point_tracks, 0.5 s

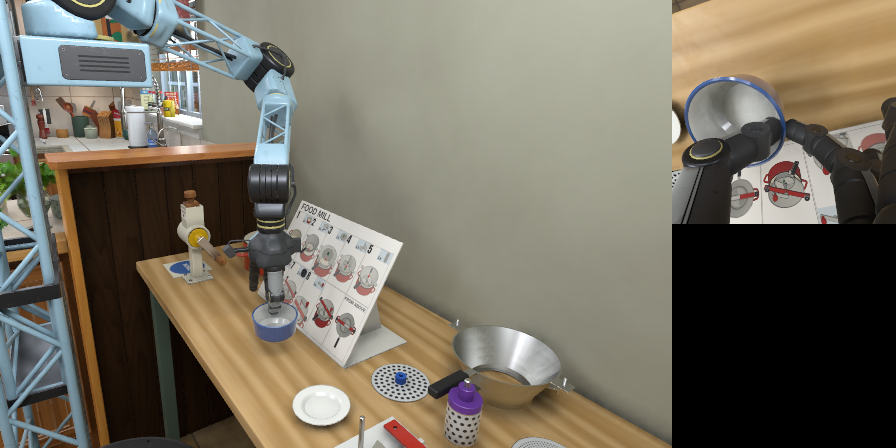R -144 180 995, -2 95 31, -30 -30 91, 0, tips 0 -12 174, 30 103 173, 0 8 176, -30 100 174. Camera 592, 3 -95 -30
0: (270.5, 252.9, 0.958)
1: (272.4, 304.2, 0.986)
2: (270.9, 300.2, 1.004)
3: (0.000, -0.012, 0.174)
4: (0.030, 0.103, 0.173)
5: (0.000, 0.008, 0.176)
6: (-0.030, 0.100, 0.174)

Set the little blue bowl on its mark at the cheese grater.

0: (266.7, 202.0, 1.013)
1: (269.2, 251.9, 1.041)
2: (266.9, 249.0, 1.058)
3: (0.000, 0.013, 0.160)
4: (0.030, 0.098, 0.175)
5: (0.000, -0.029, 0.152)
6: (-0.030, 0.095, 0.176)
